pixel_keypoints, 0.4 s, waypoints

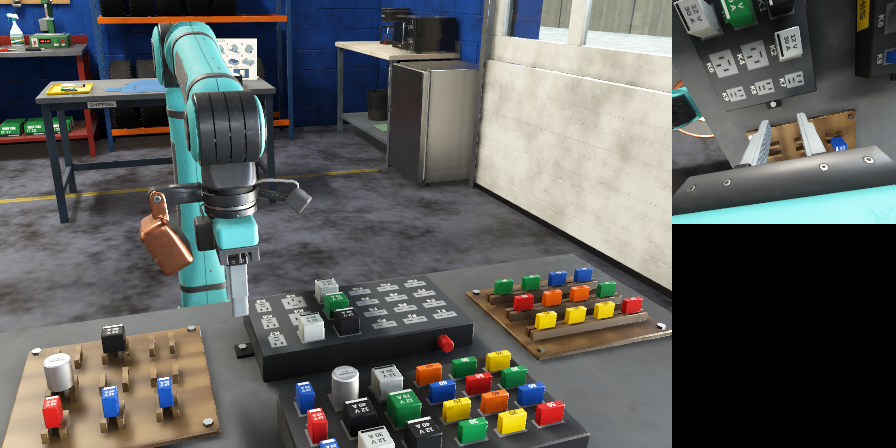R -129 96 789, 0 93 36, 29 34 -89, 37. Camera 460, 0 -93 -36

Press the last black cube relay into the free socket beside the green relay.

R274503509286617508285647509
